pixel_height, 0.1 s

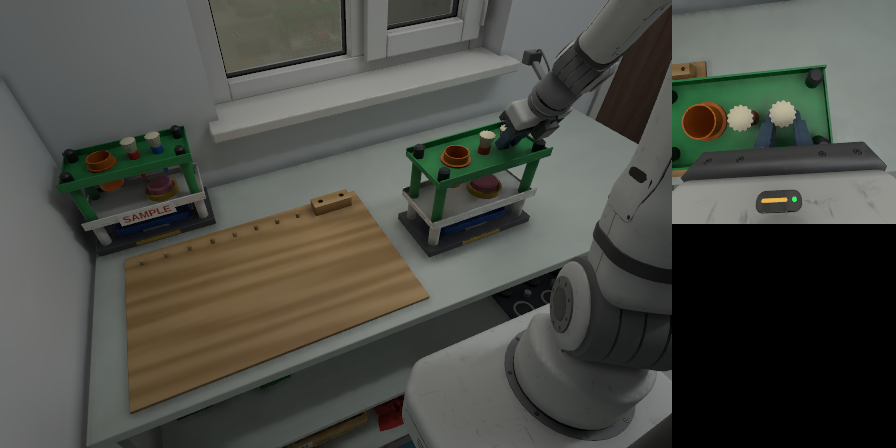R 332 466 720, -17 88 44, 93 0 37, 22. Base. Camera 674, -3 69 72, 100 5 0

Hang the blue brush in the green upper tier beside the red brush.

R507140207500500500490 B500500500
